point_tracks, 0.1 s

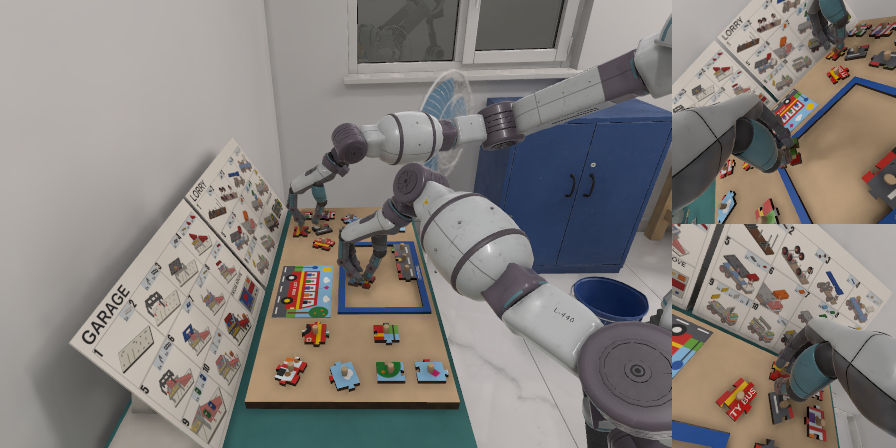R -80 -17 1182, 1 87 50, -99 -7 14, 18, tips 22 39 153, 34 77 155, 9 77 154. L 61 109 928, 2 90 44, 97 10 -23, 0, tips 21 -47 153, 34 -69 154, 9 -66 154. Base. Camera 1451, -3 -87 -50
0: (305.4, 178.9, 1.122)
1: (313.7, 217.5, 1.179)
2: (301.0, 216.6, 1.185)
3: (0.022, 0.039, 0.153)
4: (0.034, 0.077, 0.155)
5: (0.009, 0.077, 0.154)
10: (362.5, 223.6, 0.875)
11: (366.2, 271.5, 0.925)
12: (357.5, 270.4, 0.930)
13: (0.021, -0.047, 0.153)
14: (0.034, -0.069, 0.154)
15: (0.009, -0.066, 0.154)
base: (0.000, 0.000, 0.000)

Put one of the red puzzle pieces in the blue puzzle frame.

0: (298.8, 178.8, 1.139)
1: (306.7, 216.8, 1.197)
2: (294.2, 215.8, 1.202)
4: (0.033, 0.077, 0.155)
10: (372.8, 208.2, 0.934)
11: (374.4, 255.3, 0.978)
12: (367.5, 252.8, 0.990)
13: (0.021, -0.052, 0.152)
14: (0.033, -0.067, 0.153)
15: (0.009, -0.064, 0.154)
